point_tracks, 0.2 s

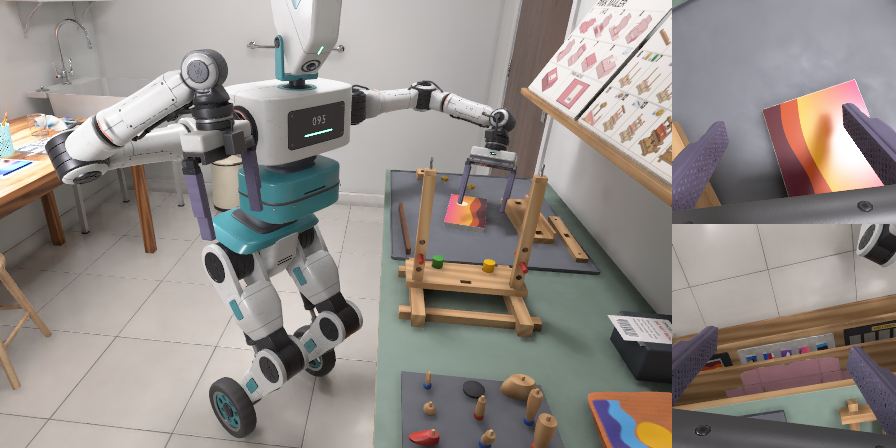R -187 -11 854, 10 92 38, 45 -38 81, 128. L 435 -58 1406, -25 97 1, -88 -23 41, 113. Base. Camera 1379, 3 -90 -44
0: (220.2, 152.6, 0.809)
1: (205.1, 233.1, 0.795)
2: (256.5, 203.1, 0.914)
10: (490.2, 164.7, 1.404)
11: (458.2, 198.9, 1.434)
12: (502.9, 208.3, 1.378)
base: (0.000, 0.000, 0.000)

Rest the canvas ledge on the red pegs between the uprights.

0: (220.2, 152.7, 0.809)
1: (205.1, 233.2, 0.795)
2: (256.5, 203.2, 0.914)
10: (486.6, 159.5, 1.444)
11: (459.3, 195.0, 1.448)
12: (504.3, 200.3, 1.419)
